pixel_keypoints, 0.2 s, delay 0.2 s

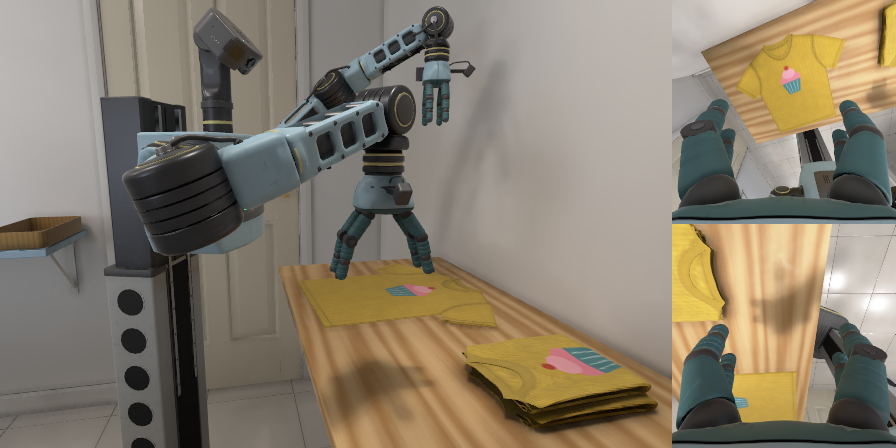R 68 60 625, 0 99 17, -98 4 -21, 112, tips 19 -66 131, 19 66 131, -19 66 131, -19 -66 131. L 246 -262 1050, 0 99 17, -13 17 -98, 112, tips 19 66 131, 19 -66 131, -19 -66 131, -19 66 131. Base. Camera 1140, 0 -99 -17

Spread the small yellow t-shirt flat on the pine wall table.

R537445557569553569499566541t500506501i500492502m500492502r500508502 L603296498605369502597371496t500494501i500509502m500509502r500491502 B500500500
